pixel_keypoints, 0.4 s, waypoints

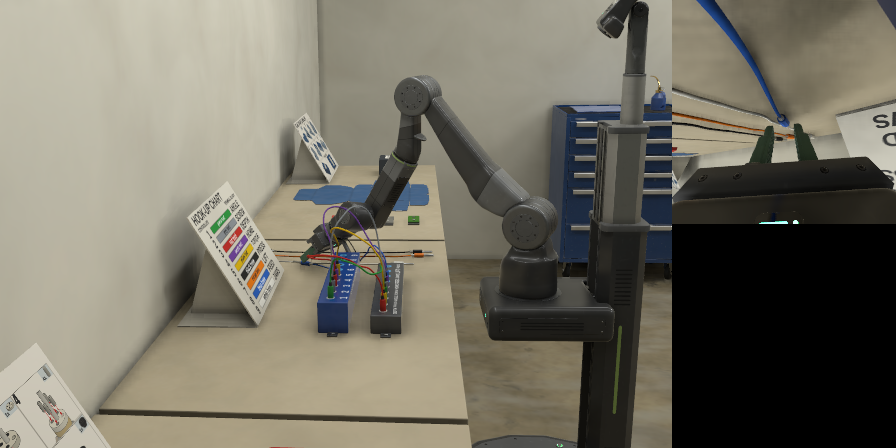R -78 94 2277, -57 51 64, -64 21 -74, 28. Base. Camera 1487, -2 -97 -25

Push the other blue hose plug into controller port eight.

R494523503477551503466557503 B500500500
